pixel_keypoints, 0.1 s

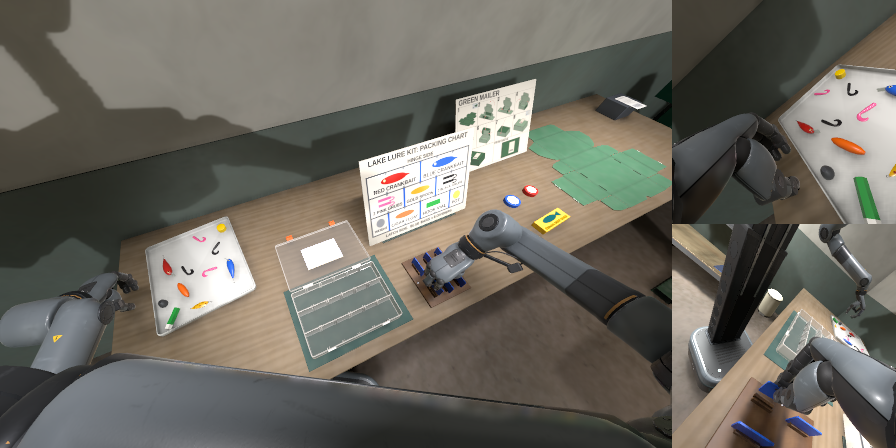R 285 170 685, 0 59 81, -91 33 -24, 0, tips 16 38 124, 24 51 125, 6 52 124, -13 40 61. L -545 192 639, -2 55 83, 40 77 -50, 34, tips 17 -21 123, 26 -72 124, 6 -72 124, -13 -40 66. Base. Head 6 54. Camera 729, 0 -58 -81

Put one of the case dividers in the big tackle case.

R605552465593579472585585468t502518494i499493497m500494497r500501497 L257583500294623497295591503t500500500i500500500m500500500r500500500 B500500500
